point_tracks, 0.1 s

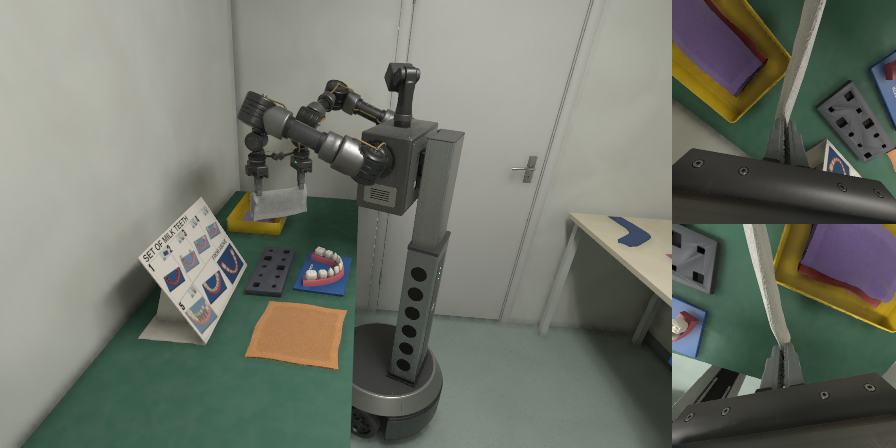R -149 -160 1674, -5 90 43, -52 -39 76, 4. L -309 -127 1582, -5 90 42, 52 39 -76, 4. Base. Camera 1588, 6 -90 -43
0: (300.2, 157.3, 1.622)
1: (301.0, 185.9, 1.664)
2: (298.4, 184.1, 1.683)
10: (256.4, 162.0, 1.531)
11: (258.6, 192.2, 1.573)
12: (256.4, 190.2, 1.591)
base: (0.000, 0.000, 0.000)

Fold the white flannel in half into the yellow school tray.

0: (300.3, 157.2, 1.623)
1: (301.0, 185.7, 1.666)
2: (298.7, 184.1, 1.682)
10: (256.8, 162.0, 1.533)
11: (258.8, 192.1, 1.575)
12: (256.7, 190.2, 1.592)
base: (0.000, 0.000, 0.067)
